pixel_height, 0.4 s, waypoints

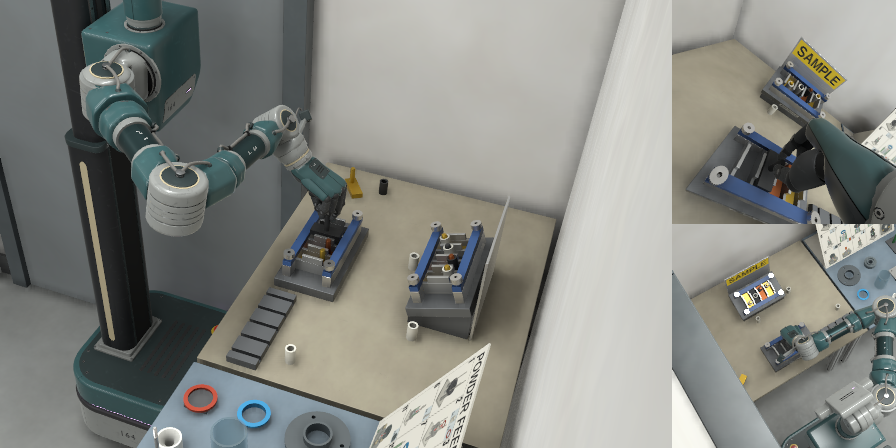R 38 1061 1353, 5 100 0, 92 -5 -39, 0, tips 15 36 124, 16 57 126, 7 45 63, -10 43 56, -22 42 51. Base. Camera 1170, 3 63 78, 100 -5 0

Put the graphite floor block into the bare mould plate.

R327217099498499500500t503513496i502487495m500500500r500500500l500500500 B500500500
